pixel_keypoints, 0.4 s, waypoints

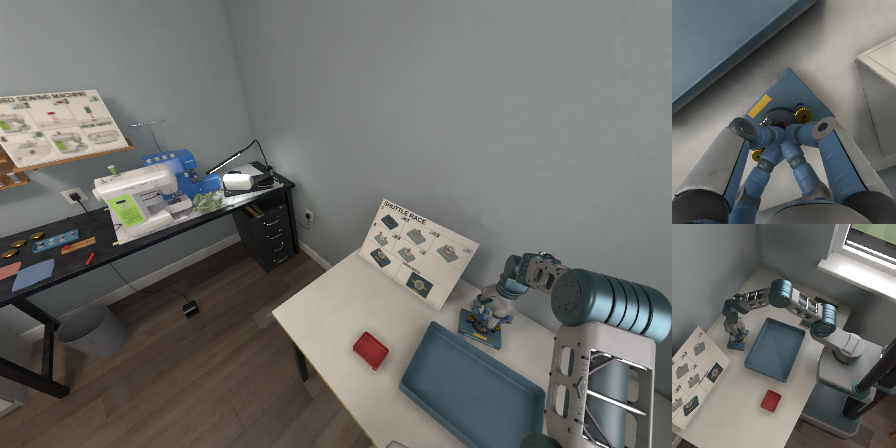R 521 332 784, 0 78 62, 48 -55 69, 0, tips 0 -10 155, 13 0 157, 0 7 156, -15 0 156. Base. Camera 1565, 0 -78 -62

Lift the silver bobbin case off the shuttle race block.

R667603475651640472651629482t500507496i483500490m500484490r516500491 B500500500
